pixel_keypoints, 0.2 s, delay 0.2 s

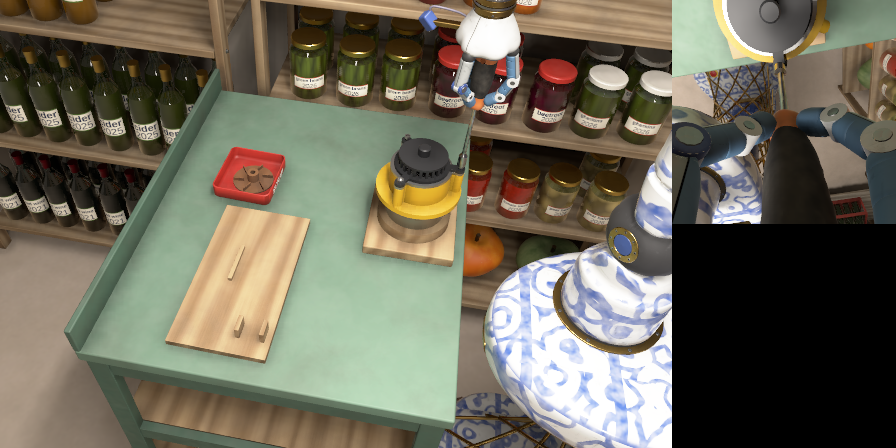R 223 -204 958, 2 65 76, 76 -50 41, 18, tips 0 -14 145, 17 9 145, -16 9 145. Base. Camera 879, 3 -68 -73

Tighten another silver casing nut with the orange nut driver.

R650202509631304514645307493t500505498i473495485m527493484 B500500500
